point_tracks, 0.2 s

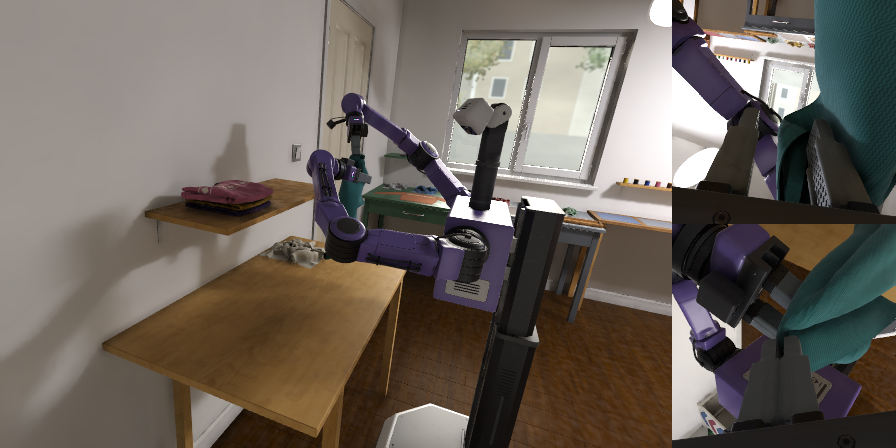R 71 -248 1267, 3 94 -35, -7 35 93, 4. L 94 -160 1266, 68 10 72, -68 -27 68, 38. Base. Camera 638, 7 -95 -29
0: (353.7, 123.7, 1.310)
1: (355.6, 150.6, 1.256)
2: (354.8, 154.2, 1.278)
10: (338.7, 170.0, 1.180)
11: (355.9, 175.7, 1.286)
12: (368.1, 178.7, 1.247)
base: (0.000, 0.000, 0.000)

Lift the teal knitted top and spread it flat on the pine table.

0: (353.6, 123.7, 1.309)
1: (355.5, 150.6, 1.256)
2: (354.7, 154.1, 1.278)
10: (331.9, 168.2, 1.161)
11: (348.0, 173.7, 1.274)
12: (364.1, 177.6, 1.222)
